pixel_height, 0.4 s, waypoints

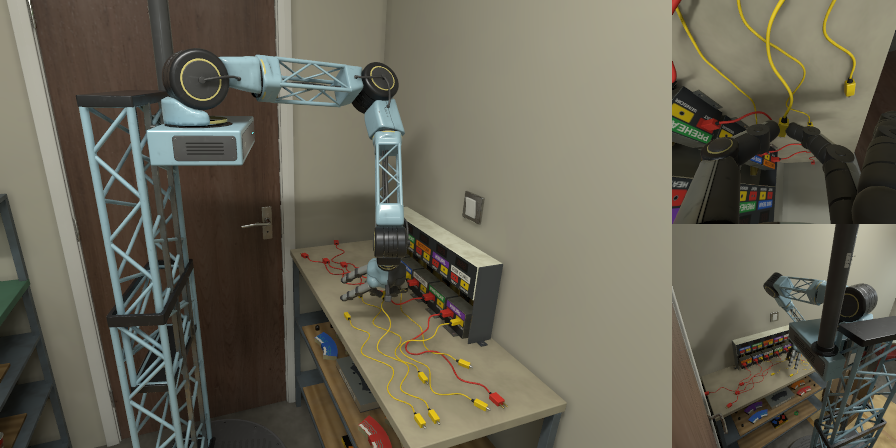R 161 639 1143, 5 84 54, -100 0 9, 7, tips 0 -18 175, 30 123 159, 0 12 177, -30 126 155. Base. Camera 737, 1 34 94, 100 -2 0

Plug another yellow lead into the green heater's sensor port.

R400293099497557501493t500520491i500504497m500466480r500500500 B500500500
